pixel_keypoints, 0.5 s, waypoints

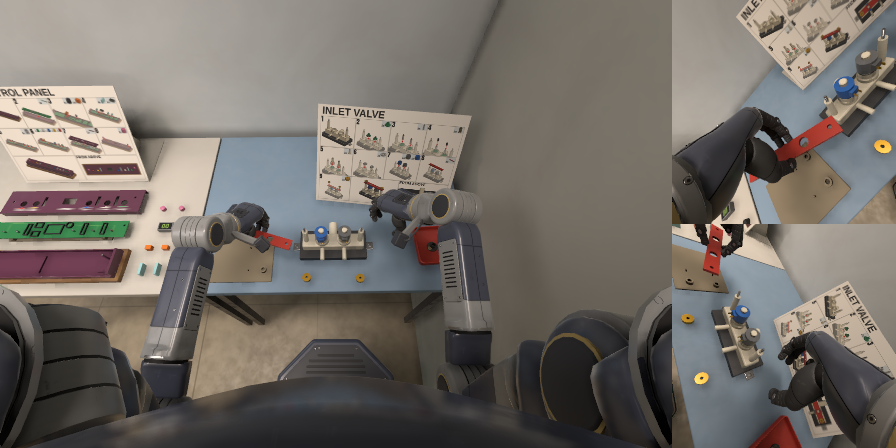R 127 0 730, 0 46 89, -64 -68 36, 47, tips 15 15 125, 24 78 126, 7 78 125, -10 40 66, -22 39 59. L -201 25 747, -1 48 88, -28 84 -46, 22, tips 14 -26 124, 24 -63 125, 6 -63 125, -10 -43 56, -22 -42 51. Base. Head 0 62. Camera 817, 0 -47 -88

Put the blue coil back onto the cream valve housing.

R592463497588517494568485500t500500500i500499500m500501500r500500500l500500500 L418471498428516502429502494t504475492i498510497m499512495r500501500l500500500 B500500500 E499500
